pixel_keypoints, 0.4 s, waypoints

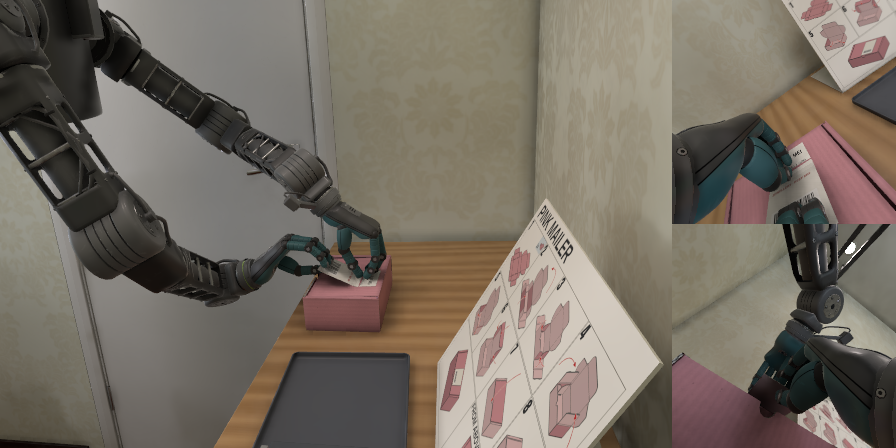R -21 77 1045, 95 28 -11, 23 -91 -34, 3, tips 15 40 123, 20 57 124, 4 60 124, -12 59 121. L 51 92 1034, 11 96 27, -98 5 22, 0, tips 14 -40 122, 21 -54 123, 4 -54 124, -13 -53 122. Base. Camera 1283, -7 -96 -28

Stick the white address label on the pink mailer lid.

R427531499484564499487552501t500507497i500500500m500500500r500500500 L518495509519583509528583509t501498500i500499500m500499501r500500500 B500500500
